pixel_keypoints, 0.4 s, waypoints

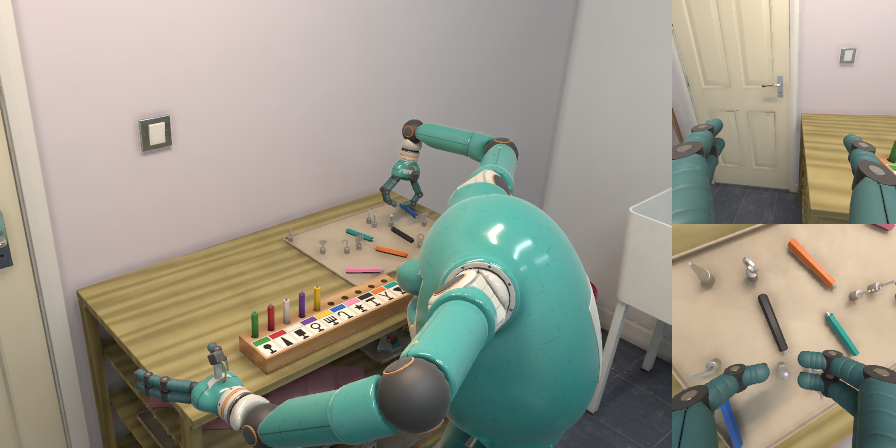R 193 -53 2113, -17 95 25, -94 -8 -34, 26, tips 0 -23 129, 12 21 130, -12 20 130. L -276 248 1218, -72 -28 64, 70 -25 68, 126, tips 0 75 145, 12 -74 147, -12 -74 147. Base. Camera 977, 3 -89 -45

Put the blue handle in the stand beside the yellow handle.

R577415539579466550568469548t500500500i500500500m500500500 L385752500 B500500500
